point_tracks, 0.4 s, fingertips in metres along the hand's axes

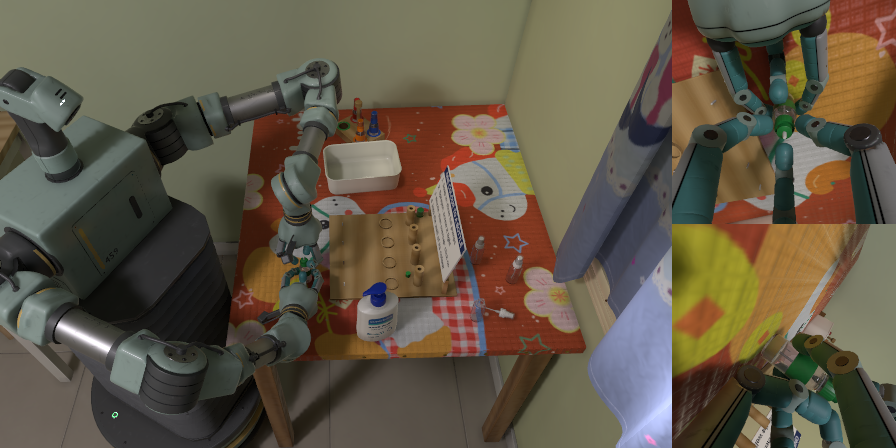R -74 127 1297, 10 -45 89, 3 -89 -46, 30, tips 0 29 103, 18 7 152, -19 8 152. L -74 78 1253, 3 63 78, -96 23 -14, 25, tips 0 21 146, 17 -10 146, -18 -10 147. Base. Camera 1102, -3 -64 -77
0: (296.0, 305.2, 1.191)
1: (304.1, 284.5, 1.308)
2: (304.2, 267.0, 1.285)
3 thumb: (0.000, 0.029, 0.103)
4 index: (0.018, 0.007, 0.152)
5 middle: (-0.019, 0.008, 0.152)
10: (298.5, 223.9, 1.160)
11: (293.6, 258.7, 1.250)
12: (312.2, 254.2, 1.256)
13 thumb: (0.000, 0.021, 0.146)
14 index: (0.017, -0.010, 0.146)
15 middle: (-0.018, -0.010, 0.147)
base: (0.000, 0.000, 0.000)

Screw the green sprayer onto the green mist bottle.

0: (296.2, 305.4, 1.192)
1: (304.2, 282.4, 1.306)
2: (304.3, 270.2, 1.291)
3 thumb: (0.000, 0.028, 0.102)
4 index: (0.001, 0.002, 0.145)
5 middle: (-0.001, 0.002, 0.145)
10: (298.6, 223.9, 1.161)
11: (299.6, 264.4, 1.240)
12: (306.4, 248.8, 1.267)
14 index: (0.018, -0.010, 0.146)
15 middle: (-0.018, -0.011, 0.147)
